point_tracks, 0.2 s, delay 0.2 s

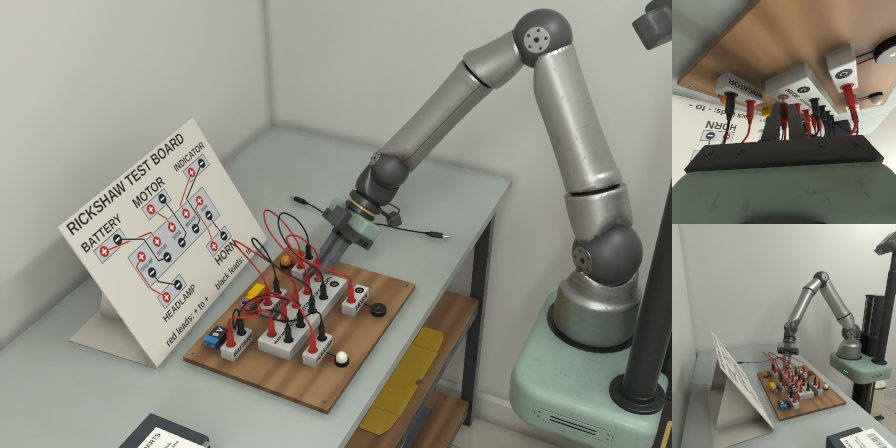R -25 77 1627, -56 82 11, 54 47 -70, 10. Camera 1048, -2 -83 -56
0: (357.4, 211.8, 1.613)
1: (317.6, 259.3, 1.637)
2: (326.0, 267.3, 1.616)

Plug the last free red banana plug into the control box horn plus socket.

0: (357.1, 219.2, 1.623)
1: (319.2, 267.8, 1.644)
2: (324.8, 273.2, 1.629)
